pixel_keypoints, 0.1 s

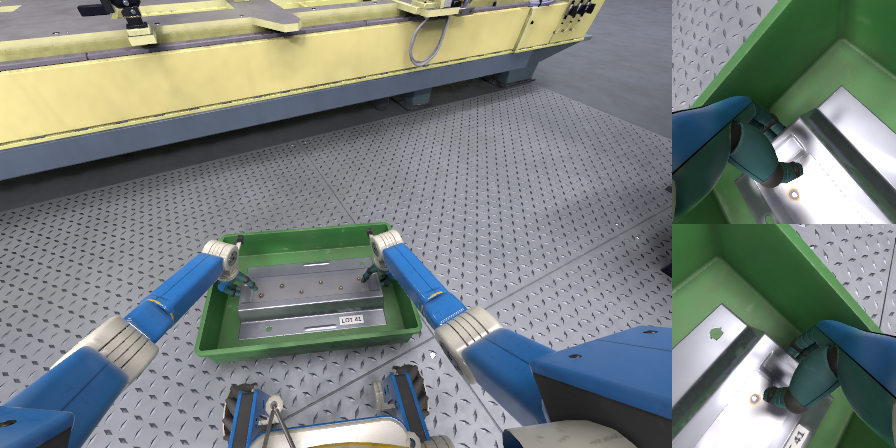R 118 193 897, -54 59 59, 84 31 45, 23, tips 15 19 123, 21 62 125, 3 52 123. L -288 217 874, 53 53 66, 84 -42 -35, 19, tips 14 -21 123, 21 -59 124, 5 -52 124. Base. Head -6 48. Camera 844, 0 -67 -74

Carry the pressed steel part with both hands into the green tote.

R555556497529582505536585497t506520496i500488496m501492496 L385575502416596507411600500t503482496i499512496m500505498 B500500500
